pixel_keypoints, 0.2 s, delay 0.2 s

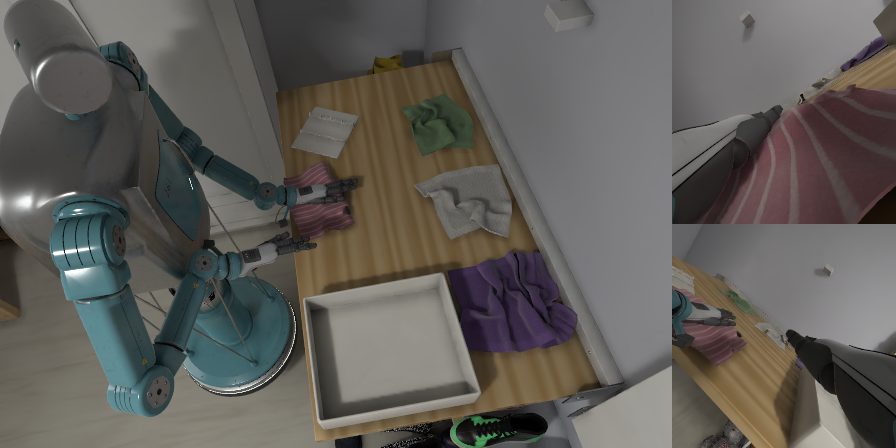R -140 103 1185, 44 34 83, 84 -49 -24, 29, tips 55 104 75, 27 144 97, 4 153 102. L -4 -54 1435, 63 40 66, -73 58 35, 30, tips 56 -103 75, 27 -143 97, 4 -154 102. Base. Camera 1915, -11 -54 -84

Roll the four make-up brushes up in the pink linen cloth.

R419537500437565501454550499i500500500m500500500 L476446502495481503509464500t498499499i500500500m500500500 B500500500
